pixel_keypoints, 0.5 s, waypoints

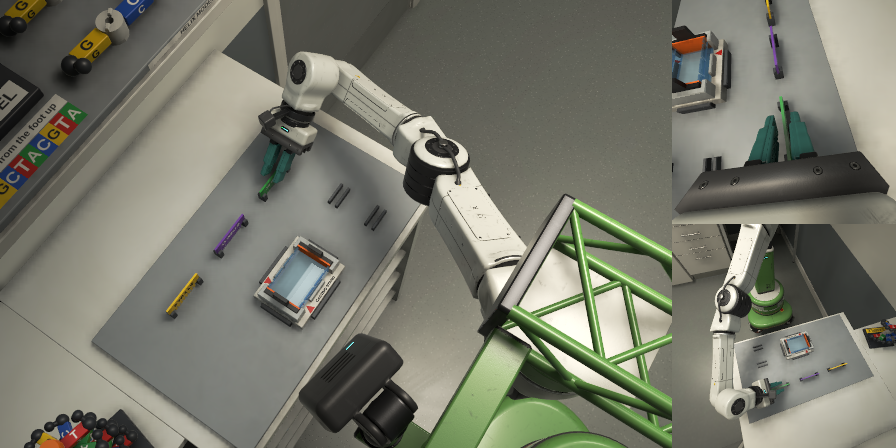R -128 -105 1384, -37 80 46, -83 -51 22, 20. Base. Camera 1303, -1 -38 -93

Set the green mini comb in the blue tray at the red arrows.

R456350502440429504432422500 B500500500
